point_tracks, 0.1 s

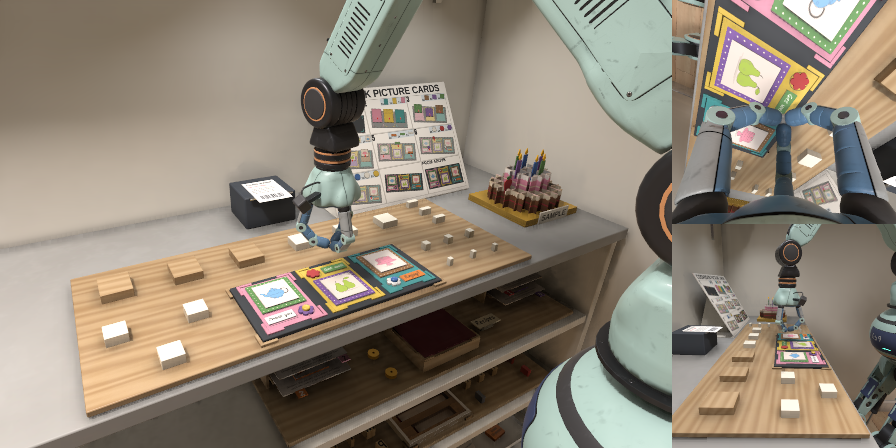R -8 40 802, -1 90 44, -50 -39 77, 7, tips 0 -12 133, 9 5 133, -11 6 134. Base. Camera 460, 2 -90 -44
0: (331.1, 181.5, 0.749)
1: (334.2, 249.0, 0.791)
2: (326.7, 242.6, 0.812)
3: (0.000, -0.012, 0.133)
4: (0.009, 0.005, 0.133)
5: (-0.011, 0.006, 0.134)
base: (0.000, 0.000, 0.000)

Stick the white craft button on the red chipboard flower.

0: (314.3, 190.4, 0.747)
1: (316.9, 256.8, 0.792)
2: (311.6, 251.8, 0.807)
3: (0.000, -0.008, 0.130)
4: (0.003, 0.002, 0.129)
5: (-0.004, 0.002, 0.129)
